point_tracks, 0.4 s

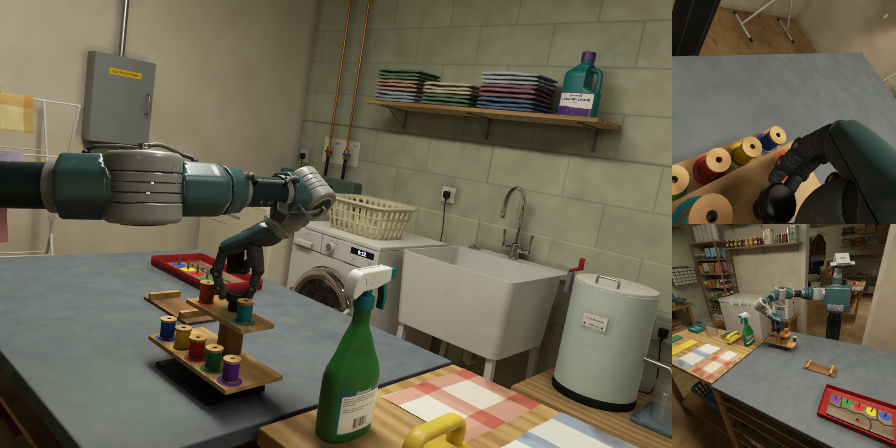R -178 122 1013, -14 98 14, -97 -17 19, 27, tips 14 25 125, 24 67 126, 7 68 127, -10 40 66, -21 39 60. Base. Camera 454, 15 -98 -15
0: (243.0, 225.5, 0.996)
1: (247.4, 294.2, 1.008)
2: (222.5, 289.1, 1.017)
3: (0.014, 0.025, 0.125)
4: (0.024, 0.067, 0.126)
5: (0.007, 0.068, 0.127)
6: (-0.010, 0.040, 0.066)
7: (-0.021, 0.039, 0.060)
base: (0.000, 0.000, 0.000)

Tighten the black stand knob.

0: (243.0, 226.0, 0.996)
1: (237.0, 294.7, 1.000)
2: (232.3, 289.5, 1.026)
3: (0.018, 0.047, 0.118)
4: (0.022, 0.055, 0.123)
5: (0.005, 0.055, 0.121)
6: (-0.010, 0.040, 0.061)
7: (-0.020, 0.039, 0.055)
